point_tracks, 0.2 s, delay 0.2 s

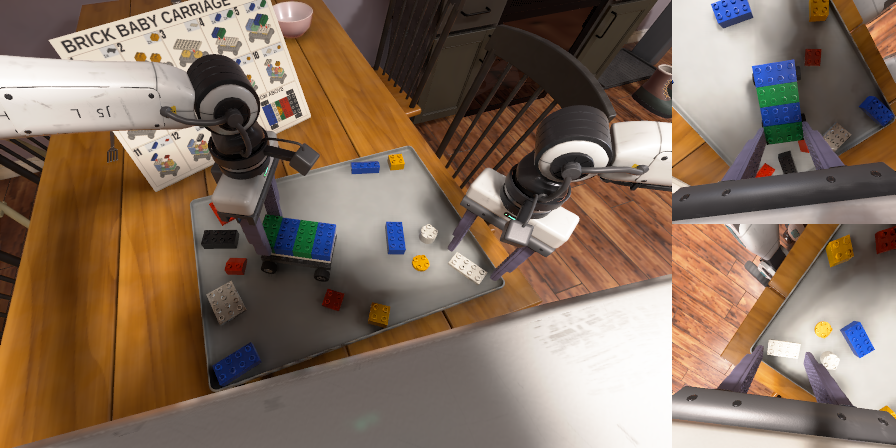R 244 58 536, 0 54 84, -74 -57 37, 72. L -115 11 529, 0 55 84, -15 83 -54, 62. Base. Head -14 57. Camera 1291, 0 -55 -84
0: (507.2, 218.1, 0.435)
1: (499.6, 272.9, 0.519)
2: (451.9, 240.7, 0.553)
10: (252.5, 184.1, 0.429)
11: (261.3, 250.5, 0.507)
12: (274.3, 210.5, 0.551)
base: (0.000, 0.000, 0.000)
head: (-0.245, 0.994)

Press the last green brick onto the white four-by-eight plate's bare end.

0: (506.6, 217.7, 0.436)
1: (499.2, 272.5, 0.520)
2: (451.5, 240.5, 0.554)
10: (253.3, 189.5, 0.439)
11: (262.4, 251.6, 0.519)
12: (273.7, 216.7, 0.559)
